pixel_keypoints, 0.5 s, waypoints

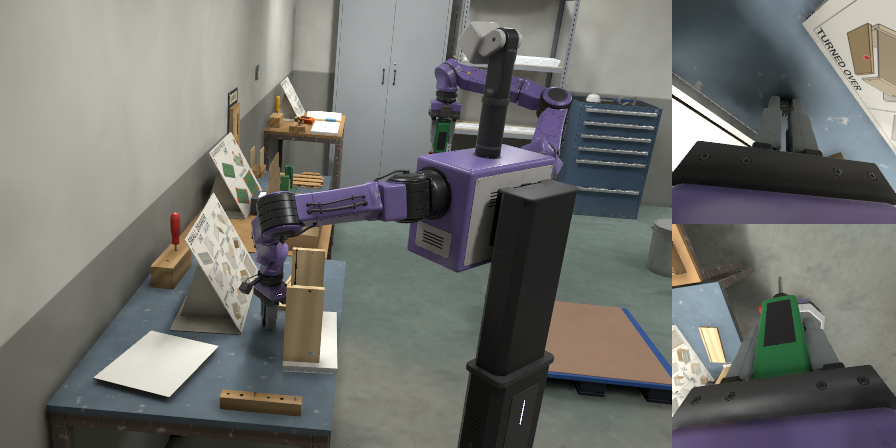R 342 -276 2112, -7 94 33, 100 7 2, 46. L -186 272 1789, -7 94 33, -59 -31 74, 12. Base. Camera 878, 7 -94 -33

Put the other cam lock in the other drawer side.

R608317500595371500612372500 L433587500427641503436651497 B500500500
